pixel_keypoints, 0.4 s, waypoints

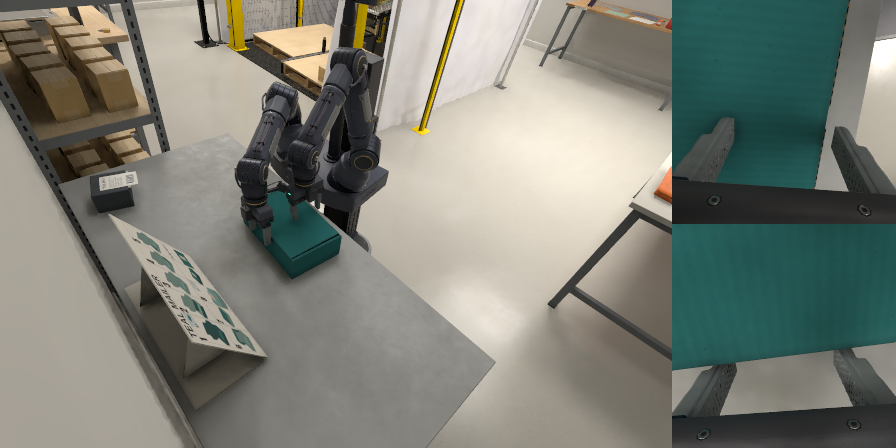R -237 30 1113, -4 77 63, 63 51 -58, 79. L -97 -43 1158, -2 67 74, 78 -45 44, 79. Base. Camera 885, 10 -72 -69

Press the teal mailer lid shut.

L466441501481471500459491508 B500500500
